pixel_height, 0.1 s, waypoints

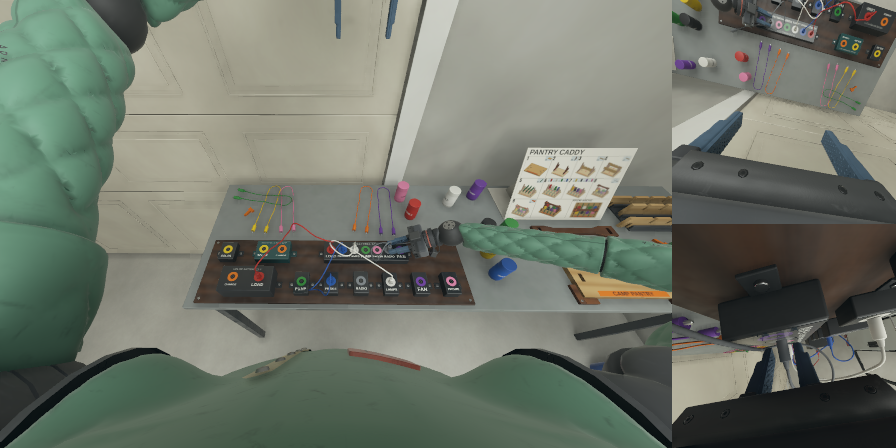R 206 752 427, -88 47 1, -1 0 -100, 27. L 66 183 702, 0 100 0, -100 0 0, 110. Base. Head 0 54. Camera 817, 0 82 58, 100 0 0

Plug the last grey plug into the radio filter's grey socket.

R399239115501497475500 L363031634500500500500 B500500500 E495495
